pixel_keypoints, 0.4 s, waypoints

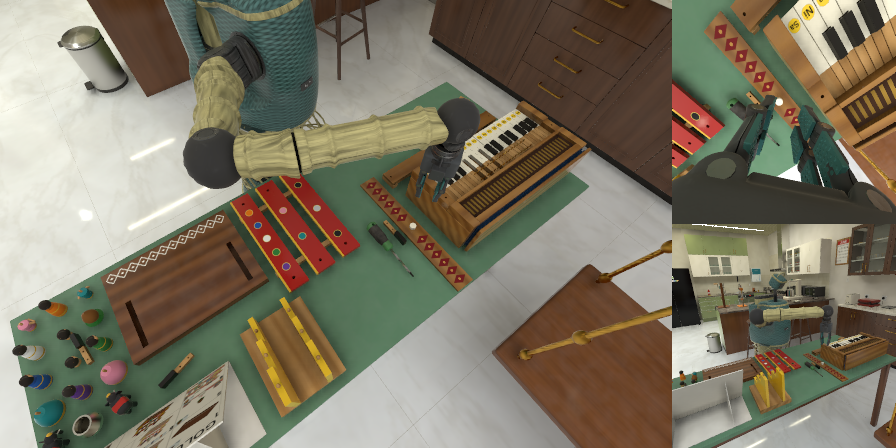R 245 -93 853, 1 49 87, 94 30 -18, 32. Base. Camera 890, -1 -49 -87

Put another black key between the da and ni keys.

R582434510563478500581473518 B500500500
